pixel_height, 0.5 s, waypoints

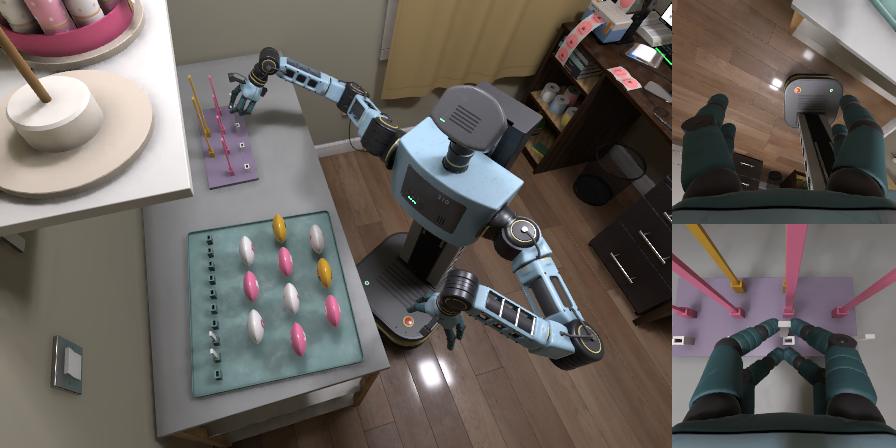R -314 1038 1087, -58 79 -18, -29 0 96, 6, tips 19 -11 130, 19 12 131, -19 5 130, -19 -6 130. L 286 1017 323, 0 100 0, -70 0 71, 112, tips 19 66 131, 19 -66 131, -19 -66 131, -19 66 131. Base. Camera 1157, 3 86 52, 100 -3 0

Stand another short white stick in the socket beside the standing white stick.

R236108119501500500494t500511495i500482491m500485492r500515492 L434322140 B500500500
